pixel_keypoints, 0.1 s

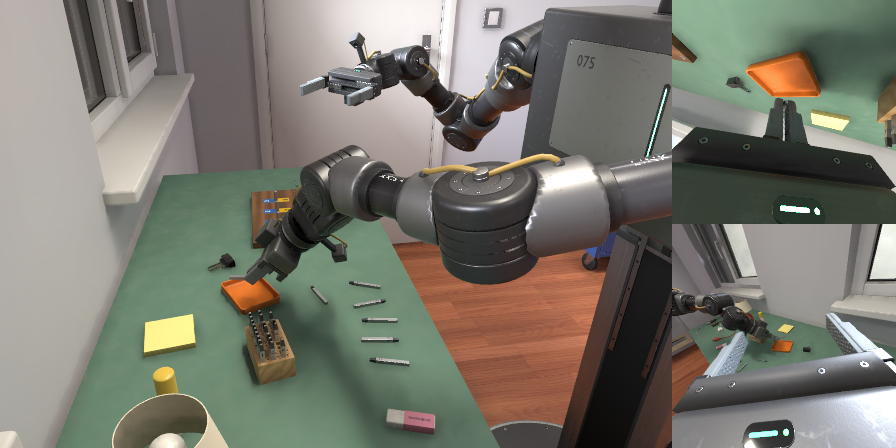R -17 -266 1031, -59 43 -68, -80 -30 51, 110. L -142 87 868, -62 56 55, -16 60 -78, 5. Camera 527, -1 -89 -45

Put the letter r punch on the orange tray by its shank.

R524285500 L454525511414583516419573512
